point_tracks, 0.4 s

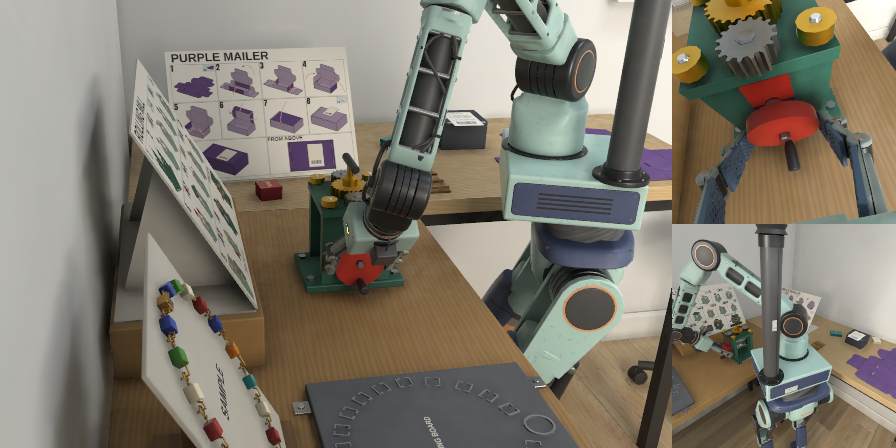R 40 61 1264, -16 37 91, 98 -6 19, 83. Base. Camera 633, 3 -91 -41
0: (374.6, 234.0, 1.154)
1: (328.2, 263.1, 1.254)
2: (390.2, 258.5, 1.274)
base: (0.000, 0.000, 0.000)

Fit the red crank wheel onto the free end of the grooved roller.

0: (374.8, 233.9, 1.154)
1: (323.8, 263.4, 1.252)
2: (394.8, 258.1, 1.275)
